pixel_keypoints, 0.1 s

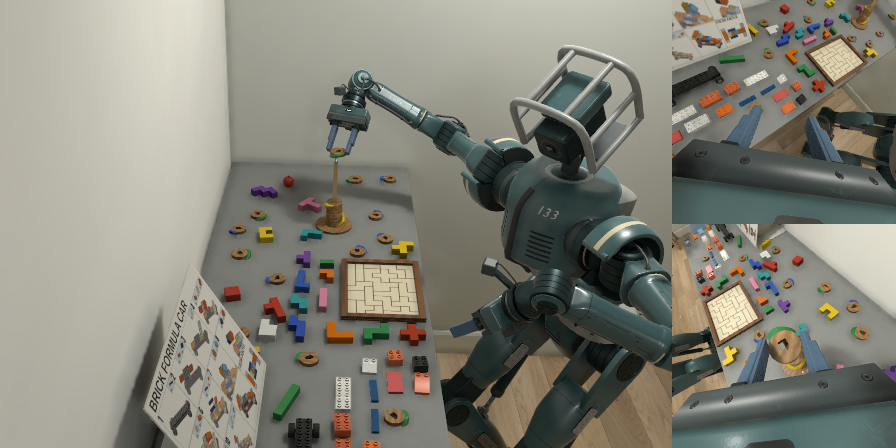R 8 -208 2152, -30 92 -27, -93 -21 31, 44. L 247 184 1450, -51 35 79, 72 -33 61, 62. Base. Camera 1135, 3 -86 -50

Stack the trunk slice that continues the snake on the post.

R512335497509395497490390496 L676621500 B500500500
